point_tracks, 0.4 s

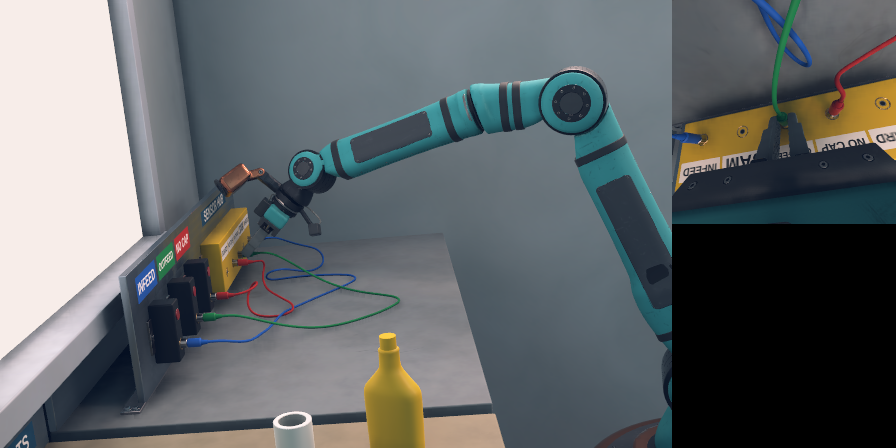R -190 56 1860, -63 75 21, -6 22 -97, 13. Camera 507, -10 -97 -22
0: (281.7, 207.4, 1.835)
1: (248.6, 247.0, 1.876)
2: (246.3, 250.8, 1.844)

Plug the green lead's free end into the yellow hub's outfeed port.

0: (282.1, 206.8, 1.834)
1: (249.8, 245.4, 1.884)
2: (246.1, 251.4, 1.834)
